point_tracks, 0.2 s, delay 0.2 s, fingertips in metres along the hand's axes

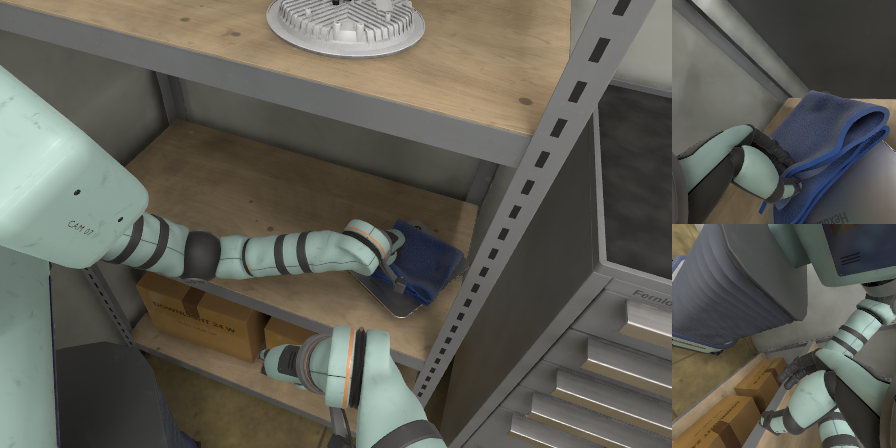R -53 206 616, 12 41 90, -95 -20 22, 41, tips 12 13 104, 18 66 105, 3 66 106. L 108 75 894, 2 56 83, -56 69 -46, 12, tips 13 -24 104, 18 -48 106, 4 -49 106. Camera 752, 6 -67 -74
0: (275.3, 360.6, 0.508)
1: (317.1, 378.7, 0.609)
2: (276.1, 366.4, 0.623)
3 thumb: (0.012, 0.013, 0.104)
4 index: (0.018, 0.066, 0.105)
5 middle: (0.003, 0.066, 0.106)
10: (394.2, 227.1, 0.795)
11: (385.1, 266.2, 0.887)
12: (393.1, 254.6, 0.901)
13 thumb: (0.013, -0.024, 0.104)
14 index: (0.018, -0.048, 0.106)
15 middle: (0.004, -0.049, 0.106)

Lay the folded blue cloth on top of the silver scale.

0: (275.3, 360.3, 0.508)
1: (317.1, 378.5, 0.610)
2: (276.1, 366.3, 0.623)
3 thumb: (0.013, 0.013, 0.104)
5 middle: (0.004, 0.066, 0.106)
10: (395.3, 225.5, 0.798)
11: (387.6, 262.5, 0.893)
12: (392.6, 255.2, 0.902)
13 thumb: (0.013, -0.030, 0.104)
14 index: (0.018, -0.039, 0.104)
15 middle: (0.004, -0.040, 0.105)
